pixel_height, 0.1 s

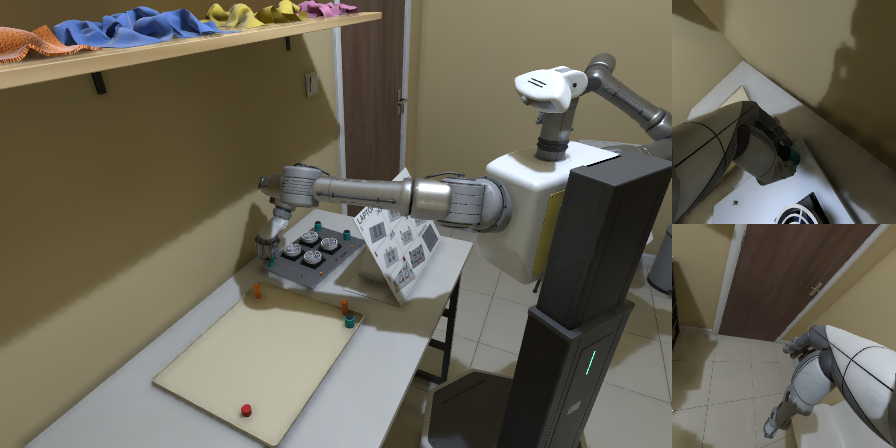R 782 457 1490, 0 100 0, -46 0 89, 104, tips 9 -10 133, 25 112 135, 7 113 135, -11 113 131. L -263 779 1162, 0 100 -1, 64 1 77, 20, tips 16 -32 134, 26 -69 135, 6 -69 135, -11 -43 70. Base. Camera 819, -2 49 87, 100 5 0

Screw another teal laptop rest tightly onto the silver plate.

R553123362500500500500 L269257041501528500484t501483495i499509497m500509496r500500497 B500500500
